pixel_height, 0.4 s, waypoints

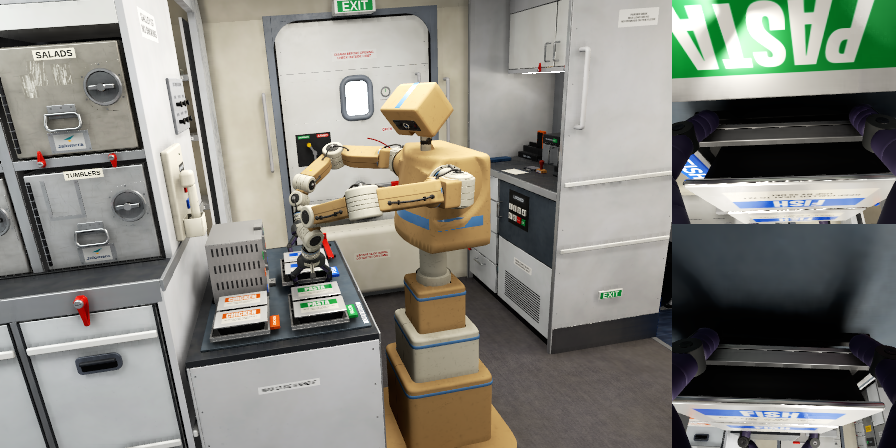R -171 658 1705, 6 85 -52, 99 1 14, 90, tips 0 -53 146, 0 54 146. L -135 659 1465, -8 89 45, -99 -1 -15, 90, tips 0 53 146, 0 -53 146. Base. Camera 713, -2 30 95, 100 8 0

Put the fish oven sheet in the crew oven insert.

R301255064494499500499t500500501i500499500 L306278063514500503499t500500501i500501500 B500500500
